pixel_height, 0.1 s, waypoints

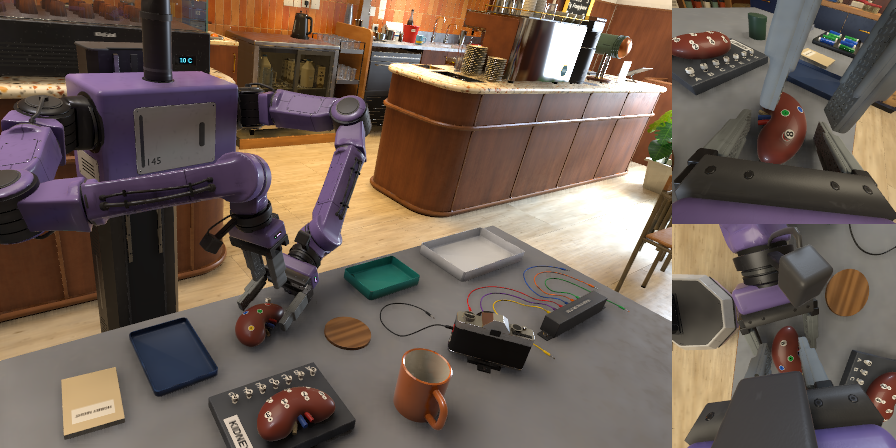R -60 484 724, 25 96 14, 83 -14 -54, 40. L -61 554 706, -44 40 -80, -88 0 48, 86. Camera 576, 6 45 89, 99 -13 0

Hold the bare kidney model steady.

R268275092 L263311022501500499500
